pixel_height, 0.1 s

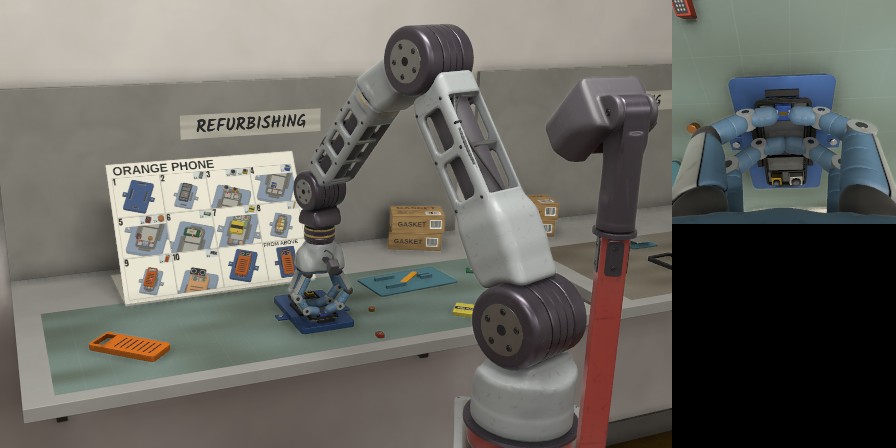R -26 643 1529, 0 100 0, -93 0 -36, 10, tips 18 -13 130, 18 13 130, -18 6 130, -18 -5 130. Base. Camera 661, 0 29 96, 100 -1 0

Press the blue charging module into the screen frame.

R318310019500500500500t500499500i500501500m500501500r500499500 B500500500
